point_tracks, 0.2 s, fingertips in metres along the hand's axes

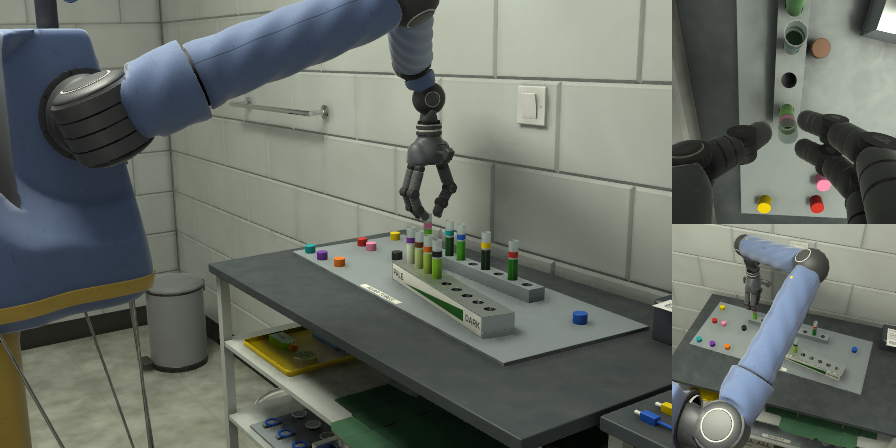R 223 -34 1904, 3 98 22, -89 13 -44, 23, tips 0 -23 176, 15 22 178, -15 22 178. Camera 523, -3 -97 -22
0: (428.1, 158.9, 1.878)
1: (435.8, 207.8, 1.914)
2: (420.8, 209.9, 1.895)
3 thumb: (0.000, -0.023, 0.176)
4 index: (0.015, 0.022, 0.178)
5 middle: (-0.015, 0.022, 0.178)

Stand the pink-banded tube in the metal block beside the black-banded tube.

0: (427.8, 164.3, 1.880)
1: (434.1, 213.2, 1.914)
2: (422.0, 215.0, 1.899)
3 thumb: (0.000, -0.019, 0.176)
4 index: (0.015, 0.017, 0.178)
5 middle: (-0.015, 0.017, 0.178)
